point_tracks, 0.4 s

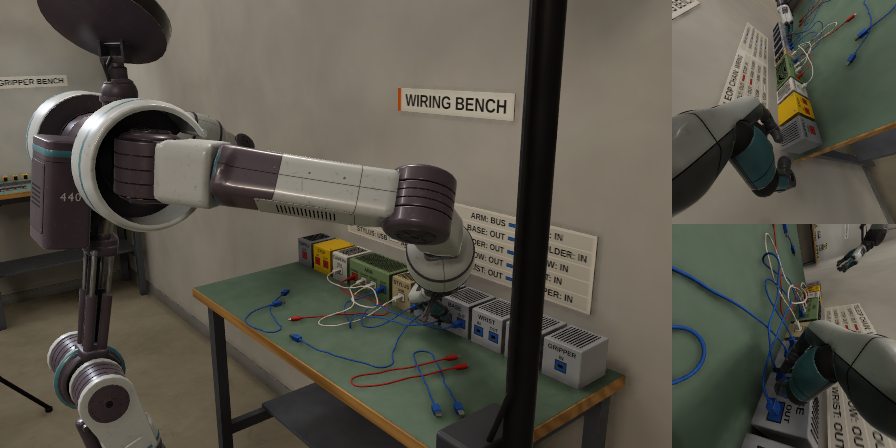R 282 247 1657, 55 59 59, -60 -21 77, 5, tips 22 41 153, 24 77 155, 9 56 79. L -205 -62 2230, 25 80 54, -80 -14 59, 15, tips 24 -34 133, 26 -83 135, 9 -54 93. Base. Camera 739, -2 -96 -27
0: (419.0, 291.2, 1.587)
1: (443.4, 316.3, 1.648)
2: (436.7, 313.3, 1.667)
3: (0.022, 0.041, 0.153)
4: (0.024, 0.077, 0.155)
5: (0.009, 0.056, 0.079)
10: (267.9, 178.0, 2.165)
11: (274.8, 205.3, 2.240)
12: (281.9, 206.5, 2.220)
13: (0.024, -0.034, 0.133)
14: (0.026, -0.083, 0.135)
15: (0.009, -0.054, 0.093)
base: (0.000, 0.000, 0.000)

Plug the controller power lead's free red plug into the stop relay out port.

0: (418.4, 290.5, 1.586)
1: (444.2, 316.2, 1.643)
2: (434.9, 312.0, 1.670)
3: (0.022, 0.034, 0.153)
4: (0.023, 0.083, 0.155)
5: (0.008, 0.054, 0.090)
10: (267.9, 177.9, 2.165)
11: (274.8, 205.2, 2.240)
12: (281.8, 206.4, 2.220)
13: (0.025, -0.034, 0.133)
14: (0.025, -0.084, 0.135)
